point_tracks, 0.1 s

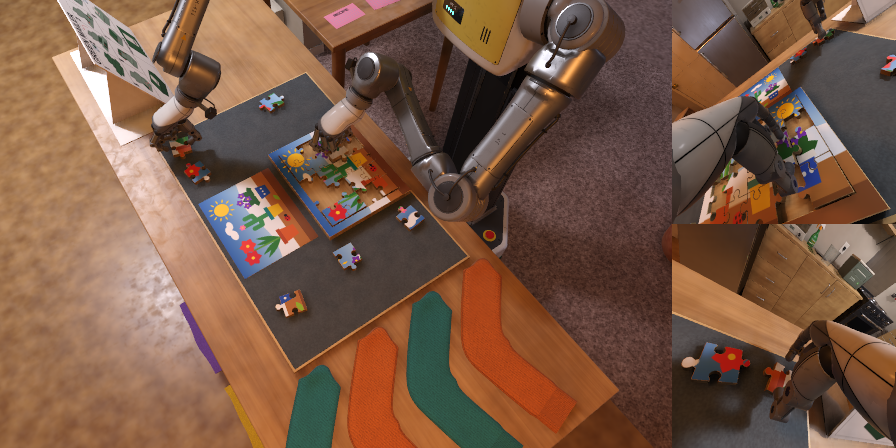R -405 -199 1290, -1 50 87, -95 28 -17, 29, tips 15 19 122, 16 82 124, 7 47 80, -11 43 71. L -11 -201 1273, -3 47 88, 81 -51 30, 26, tips 15 -21 123, 17 -78 124, 7 -49 68, -11 -47 61. Base. Camera 1896, 0 -49 -87
0: (164.8, 114.0, 1.186)
1: (187.8, 143.5, 1.294)
2: (168.7, 148.3, 1.286)
3: (0.015, 0.019, 0.122)
4: (0.016, 0.082, 0.124)
5: (0.007, 0.047, 0.080)
6: (-0.011, 0.043, 0.071)
10: (331.5, 113.0, 1.167)
11: (337.8, 140.2, 1.279)
12: (323.2, 148.6, 1.266)
13: (0.015, -0.021, 0.123)
14: (0.017, -0.078, 0.124)
15: (0.007, -0.049, 0.068)
16: (-0.011, -0.047, 0.061)
base: (0.000, 0.000, 0.000)

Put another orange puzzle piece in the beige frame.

0: (165.7, 115.1, 1.189)
1: (188.6, 144.4, 1.297)
2: (169.5, 149.3, 1.288)
3: (0.014, 0.019, 0.122)
6: (-0.011, 0.044, 0.071)
10: (332.5, 113.8, 1.166)
11: (335.6, 141.3, 1.277)
12: (325.9, 146.9, 1.268)
13: (0.016, -0.034, 0.120)
14: (0.019, -0.065, 0.120)
15: (0.007, -0.048, 0.068)
